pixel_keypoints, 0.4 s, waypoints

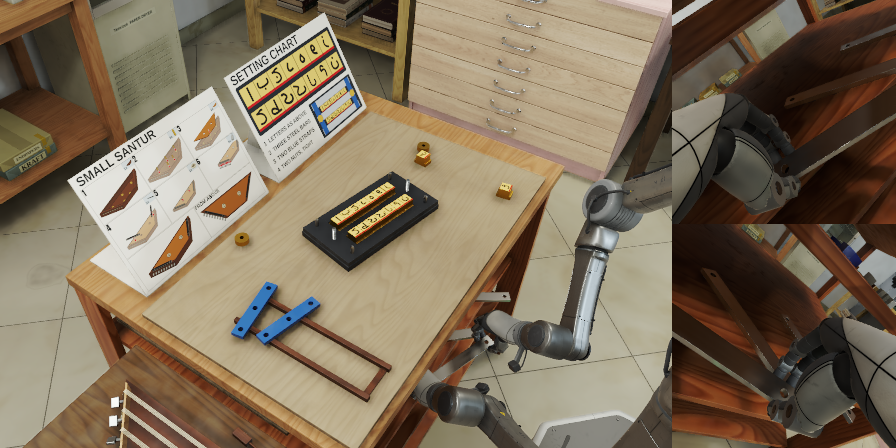R 381 302 1623, -5 55 83, -60 -68 42, 22, tips 16 34 133, 26 72 135, 6 71 135, -11 46 60. L 196 405 1545, -5 55 84, 58 70 -42, 22, tips 16 -34 133, 25 -71 135, 6 -72 134, -11 -46 61. Base. Camera 1843, 0 -72 -70

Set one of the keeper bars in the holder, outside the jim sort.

R661646499653682501645669497t501536484i498481494m500481492r500499501 L589720498584754500576741496t503464484i498519494m500517493r500499499 B500500500
